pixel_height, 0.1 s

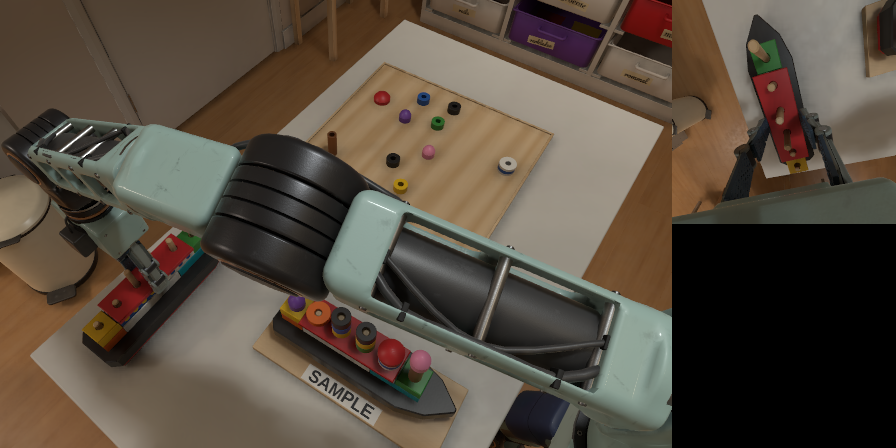R -319 669 360, 1 100 0, 82 -1 -57, 55. Base. Camera 767, -2 83 55, 100 2 0

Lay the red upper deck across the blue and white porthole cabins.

R142270098500500500508
